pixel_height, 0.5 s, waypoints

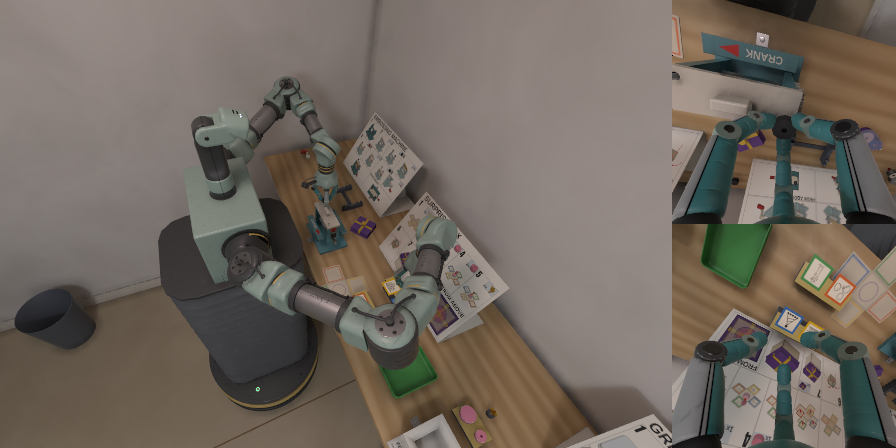R 261 788 467, 0 100 0, -39 0 92, 44, tips 0 -30 146, 26 15 147, -26 15 147. L -5 857 889, 0 100 0, -90 0 43, 20, tips 0 18 145, 15 -10 146, -15 -9 145. Base. Camera 1008, 3 75 66, 100 -4 0

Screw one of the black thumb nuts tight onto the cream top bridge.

R412284221500500500501t500501500i500500500m500500500 L324198151500437499509t500504499i504498500m497498500 B501500500
